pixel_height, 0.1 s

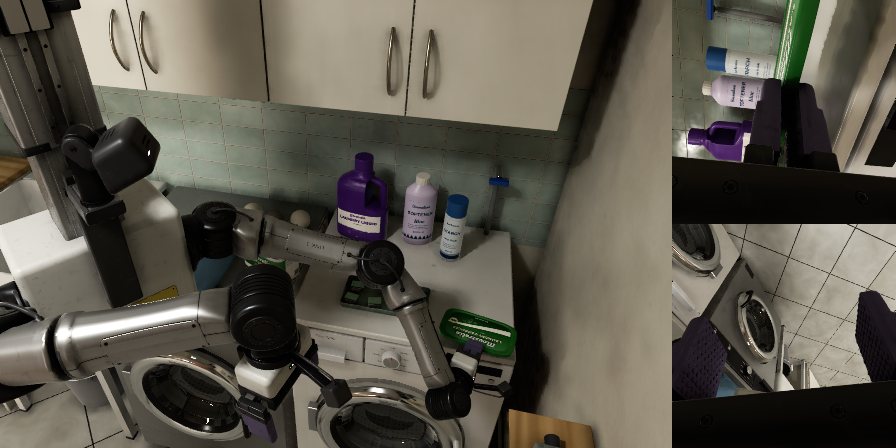R -70 581 410, 8 100 2, -48 6 -88, 94. L 327 947 801, 52 2 85, -1 100 -2, 9. Base. Camera 1006, 0 59 81, 100 0 0

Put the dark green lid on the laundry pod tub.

R284396425 L471338104497517503491 B500500500
